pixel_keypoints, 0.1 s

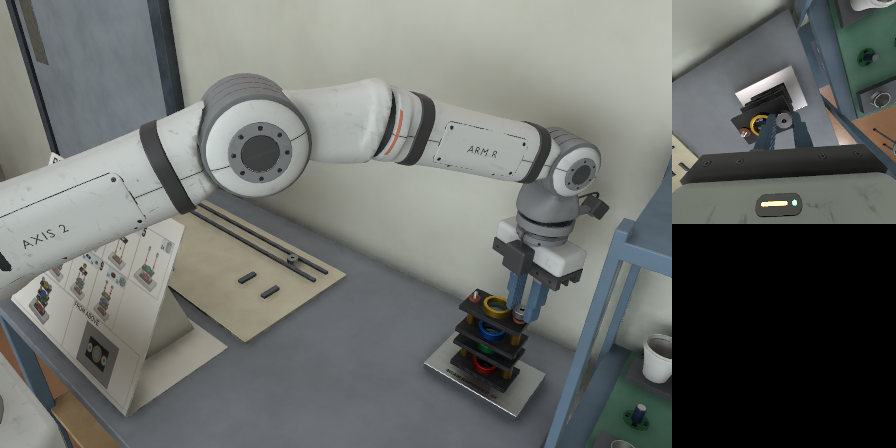R 267 118 721, -1 86 51, 47 45 -76, 22. Base. Camera 629, 0 -86 -51

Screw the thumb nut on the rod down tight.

R702515501683615490687628511 B500500500
